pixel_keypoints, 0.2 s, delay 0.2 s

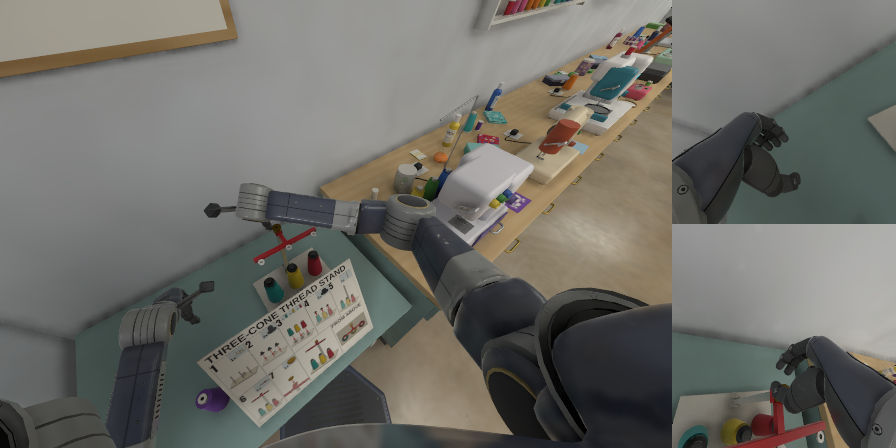R -193 -2 672, -1 61 79, -15 -79 60, 20, tips 21 35 122, 25 70 126, 6 70 125, -10 41 62, -21 40 57. L -401 241 620, 0 62 78, 70 56 -45, 50, tips 15 -15 124, 21 -79 126, 4 -79 125, -12 -80 122, -27 -82 109. Base. Camera 823, 0 -62 -78

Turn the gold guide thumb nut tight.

R426457499436513486436487511t488473502i499501500m500501500r500500502l500500502 L330604499362644496350613502t500500500i500500500m500500500r500500500 B500500500
